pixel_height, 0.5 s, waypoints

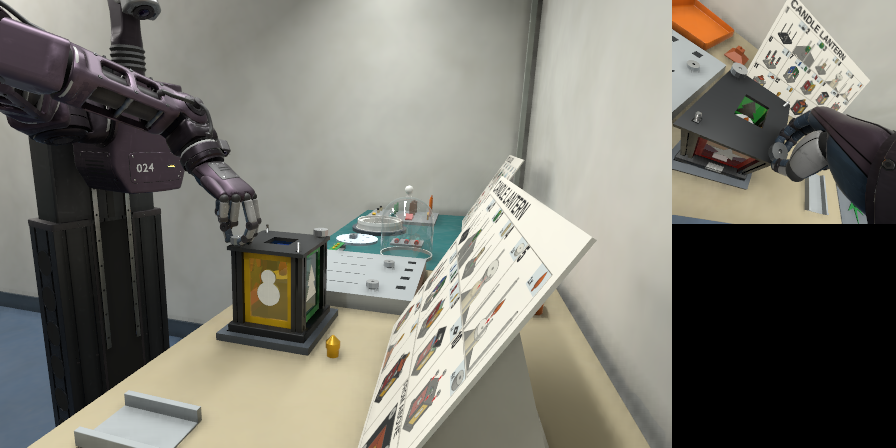R -150 153 640, 0 100 2, 86 1 -51, 16, tips 9 26 104, 20 55 105, 5 53 104, -8 36 47, -18 35 43. Base. Camera 287, 0 20 98, 100 -2 0

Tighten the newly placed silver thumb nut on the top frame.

R237235134501553502485t510529486i498484494m500488495r500500500l500500500 B500500500
